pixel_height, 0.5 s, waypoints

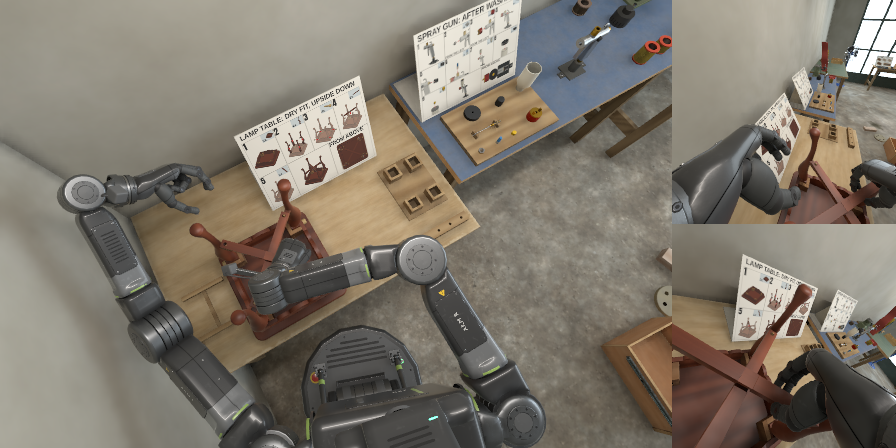R -120 932 206, -2 100 1, 31 -1 95, 17, tips 15 28 125, 24 59 125, 6 60 125, -10 43 56, -22 42 51. L -307 768 315, 60 77 -21, -36 3 -93, 46, tips 15 -16 125, 24 -77 125, 6 -77 125, -10 -40 66, -21 -39 60. Base. Camera 1181, 0 95 31, 100 0 0

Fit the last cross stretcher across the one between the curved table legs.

R289259246500500501485t505520494i497487495m500495498r500500500l500500500 L199196413500500500499r500500500l500500500 B500500500
